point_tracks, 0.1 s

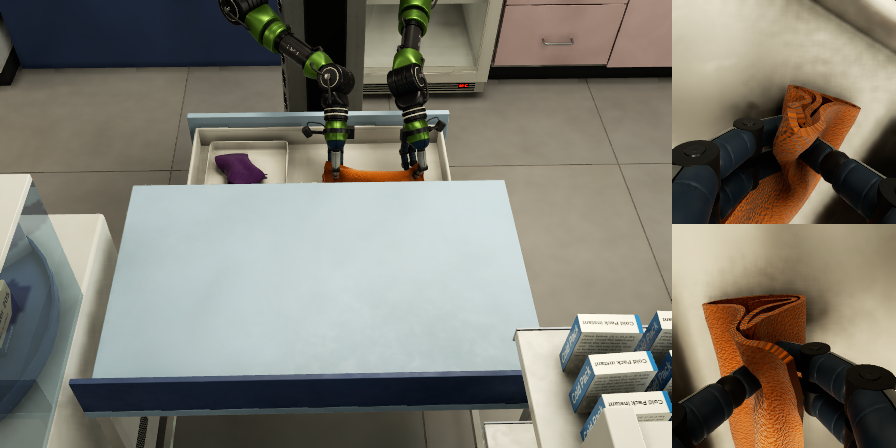R -1 -139 1919, -1 77 64, 0 -64 77, 1, tips 0 -18 144, 12 0 145, -12 1 145. L 199 -139 1921, 0 77 64, 39 59 -71, 3, tips 0 16 144, 12 -3 146, -12 -4 147. Base. Camera 1433, 0 -65 -76
0: (335.0, 130.1, 1.843)
1: (334.6, 171.9, 1.911)
2: (334.6, 167.2, 1.928)
3: (0.000, -0.018, 0.144)
4: (0.012, 0.000, 0.145)
5: (-0.012, 0.001, 0.145)
10: (415.2, 130.0, 1.844)
11: (413.9, 171.6, 1.913)
12: (409.8, 166.8, 1.929)
13: (0.000, 0.016, 0.144)
14: (0.012, -0.003, 0.146)
15: (-0.012, -0.004, 0.147)
base: (0.000, 0.000, 0.000)

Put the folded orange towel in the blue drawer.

0: (334.6, 127.4, 1.891)
1: (334.3, 170.2, 1.950)
2: (334.3, 166.4, 1.966)
3: (0.000, 0.007, 0.132)
4: (0.012, -0.018, 0.135)
5: (-0.012, -0.017, 0.135)
10: (413.2, 126.9, 1.892)
11: (412.1, 169.7, 1.951)
12: (408.6, 166.3, 1.966)
13: (0.000, -0.009, 0.131)
14: (0.012, 0.017, 0.135)
15: (-0.012, 0.017, 0.135)
